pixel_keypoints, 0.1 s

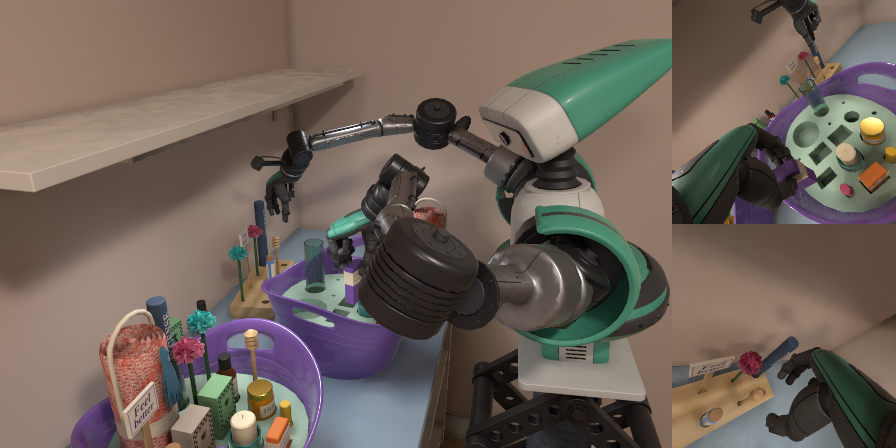R -149 -28 1321, 2 93 38, -52 -31 80, 48, tips 15 15 125, 24 78 126, 6 78 126, -10 40 66, -22 39 60. L 34 81 938, 3 92 38, 84 18 -50, 16, tips 15 -30 124, 24 -60 126, 6 -61 125, -10 -43 56, -22 -41 51. Base. Camera 684, -2 -93 -37

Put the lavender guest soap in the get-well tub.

R440417500450489498437476502t500500500i500500500m500500500l500500500 L517497534522583539512581528t501487497i499507498m499505498r500501500l501500501 B500500500
